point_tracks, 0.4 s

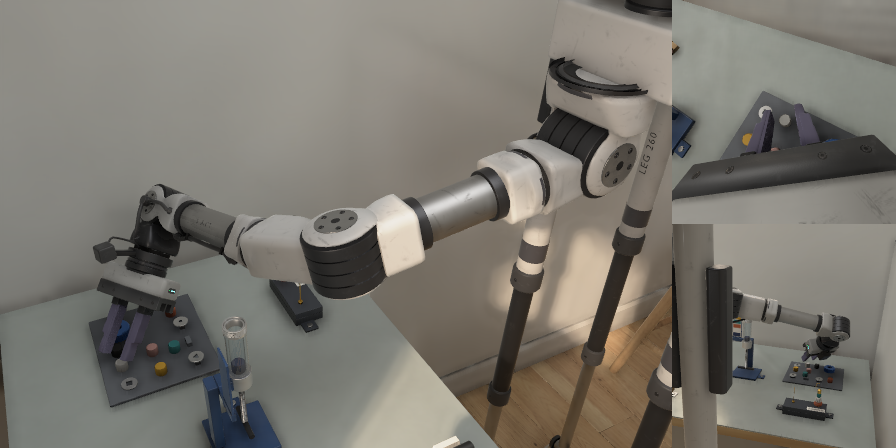R -329 188 953, -30 94 -14, -91 -24 33, 30. Base. Camera 724, 0 -84 -55
0: (143.7, 271.7, 0.970)
1: (130.0, 352.9, 0.945)
2: (103.6, 342.9, 0.961)
base: (0.000, 0.000, 0.000)

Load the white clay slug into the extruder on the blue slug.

0: (143.8, 272.3, 0.970)
1: (130.1, 353.5, 0.945)
2: (103.7, 343.4, 0.962)
